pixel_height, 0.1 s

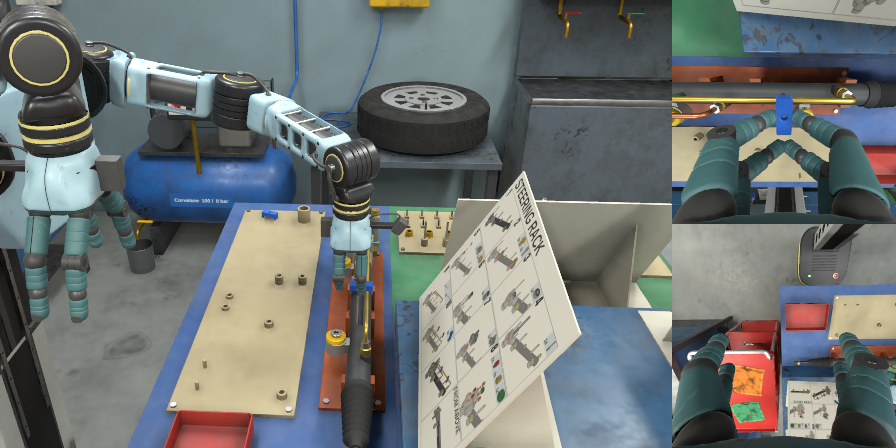R -252 346 547, 0 100 0, 6 0 100, 112, tips 19 -66 131, 19 66 131, -19 66 131, -19 -66 131. L 24 604 910, 0 100 0, -5 0 -100, 10, tips 19 13 130, 19 -13 130, -19 -5 128, -19 6 128. Base. Camera 757, 0 47 88, 100 0 0

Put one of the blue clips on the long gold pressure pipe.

R086268411500500500500 L349285146500500500490t500488495i500519490m500512494r500488494
